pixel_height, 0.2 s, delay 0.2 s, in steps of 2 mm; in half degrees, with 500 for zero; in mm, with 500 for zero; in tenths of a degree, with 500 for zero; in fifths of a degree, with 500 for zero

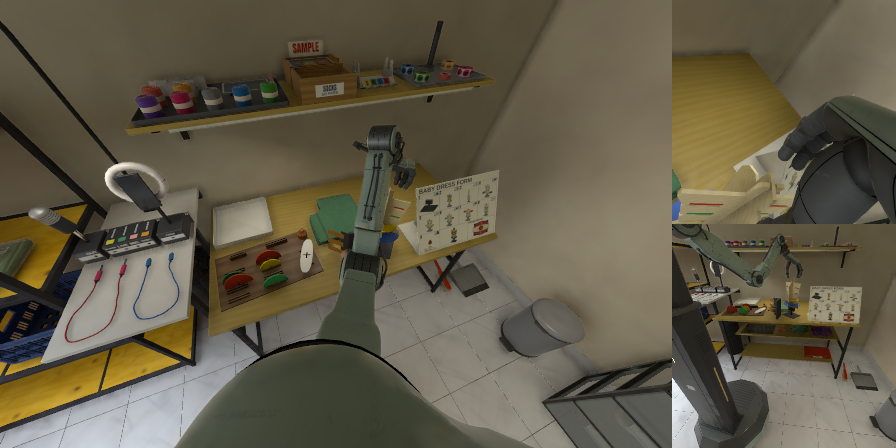R 198 511 642, 0 100 0, 73 0 68, 68, tips 20 12 149, 27 100 150, 5 100 150, -16 101 146. Base. Head -11 48. Camera 1673, 0 74 67, 100 0 0

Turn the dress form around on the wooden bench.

R388196556500500500501t499500500i500500500m500500500r500500500 B500500500
